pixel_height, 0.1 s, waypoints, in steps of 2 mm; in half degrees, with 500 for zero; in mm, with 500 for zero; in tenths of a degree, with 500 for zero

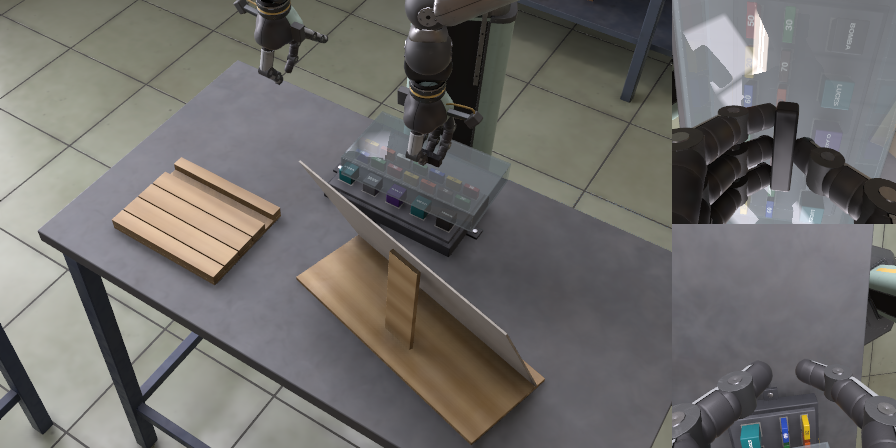R -108 1044 1288, 5 100 8, 56 -10 82, 15, tips 0 -17 145, 23 102 129, 0 15 146, -23 103 129. L 150 1078 1101, 6 100 4, -53 7 -84, 8, tips 0 13 144, 23 -12 146, 0 -13 146, -23 -13 146. Base. Camera 2075, -1 76 66, 100 1 0

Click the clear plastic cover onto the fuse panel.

R283070515500500500501t500500500i500501499m500500500r500499500 L413148497500501501492t500475487i500513494m500513494r500515494 B500500500
